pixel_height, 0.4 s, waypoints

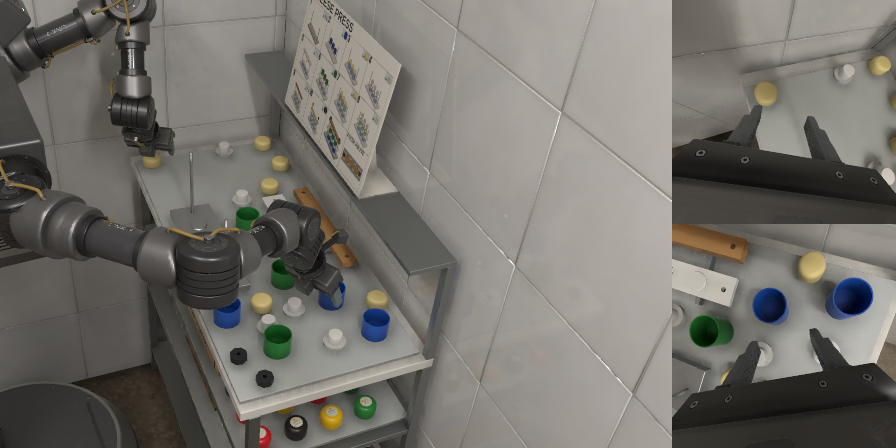R 74 1126 1242, 25 90 37, 82 1 -58, 70. L -354 1112 1726, 6 75 66, 100 -1 -8, 60. Base. Camera 1219, 6 60 80, 100 -9 0

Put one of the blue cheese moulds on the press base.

R371309077494560506500 L150145075503463501500 B500500500
